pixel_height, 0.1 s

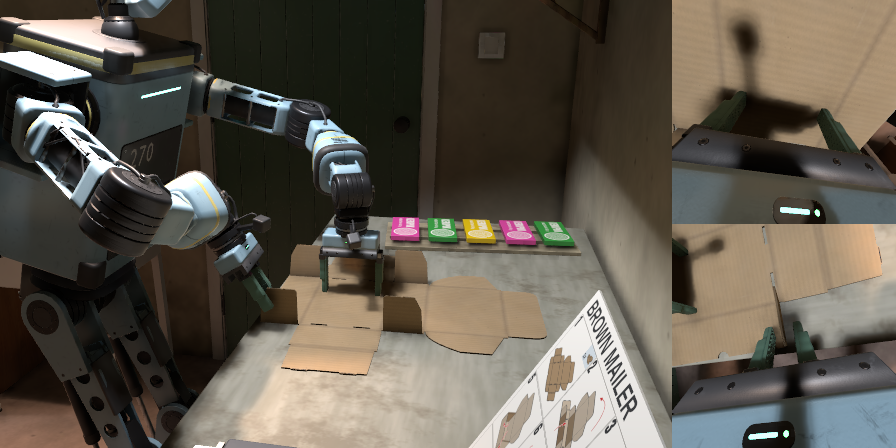R -127 507 1147, 53 85 -8, -16 1 -99, 26. L 31 541 1289, 1 100 2, -98 0 19, 100. Base. Camera 556, 0 30 95, 100 0 0

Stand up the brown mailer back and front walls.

R268300048500500500496 L350292001500500498501 B500500500
